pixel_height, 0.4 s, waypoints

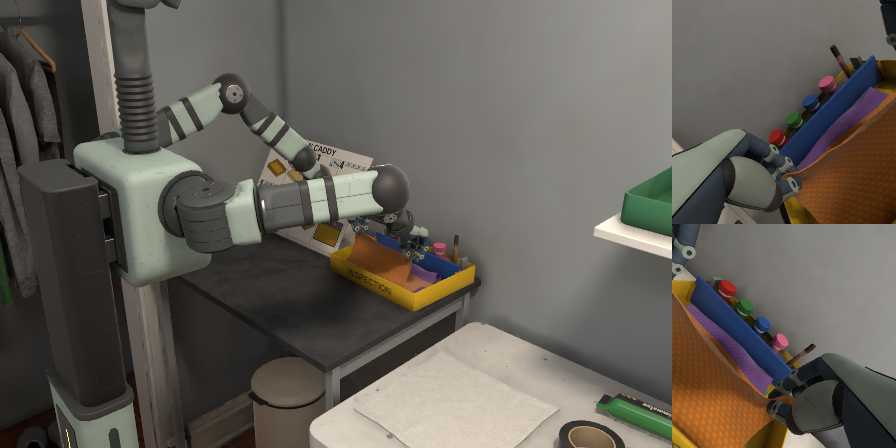R 178 646 1378, 0 99 14, 76 -9 65, 0, tips 13 37 103, 18 46 105, 3 45 104, -11 41 102. L 63 641 1522, 16 99 -2, -76 11 -64, 0, tips 13 -36 103, 18 -46 105, 3 -46 104, -10 -42 102. Base. Camera 757, 0 38 93, 100 0 0

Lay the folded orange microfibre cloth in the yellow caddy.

R413262087497500504501t501506498i500495498m500498499r500500500 L365236094498500503500t501495498i499505498m500500500r500500500 B500500500
